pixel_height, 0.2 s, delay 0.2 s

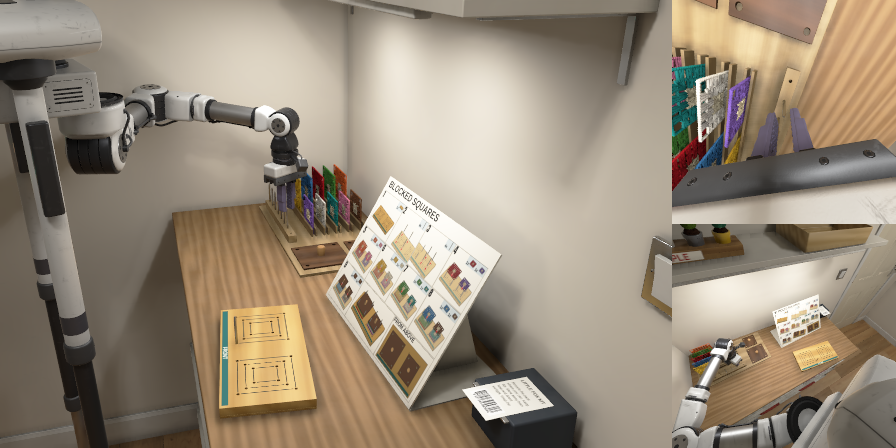R -132 609 1597, 0 100 0, -67 0 -74, 18. Base. Camera 702, 0 38 92, 100 0 0

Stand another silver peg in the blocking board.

R286213068 B500500500
